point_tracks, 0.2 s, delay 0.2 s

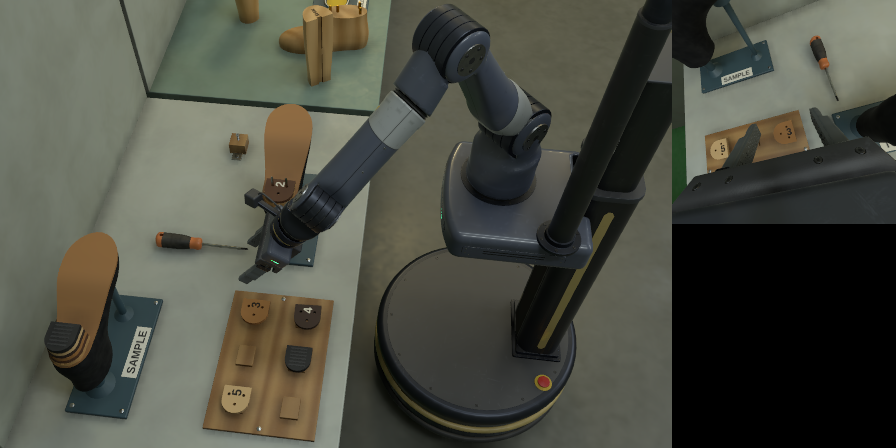R -162 67 1317, -59 43 69, 12 -79 60, 73. Base. Camera 2067, 0 -60 -80
0: (283.4, 231.7, 1.235)
1: (244.7, 279.0, 1.289)
2: (254.2, 238.3, 1.345)
base: (0.000, 0.000, 0.000)

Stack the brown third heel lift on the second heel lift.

0: (282.1, 269.1, 1.291)
1: (245.6, 313.2, 1.346)
2: (254.6, 272.8, 1.402)
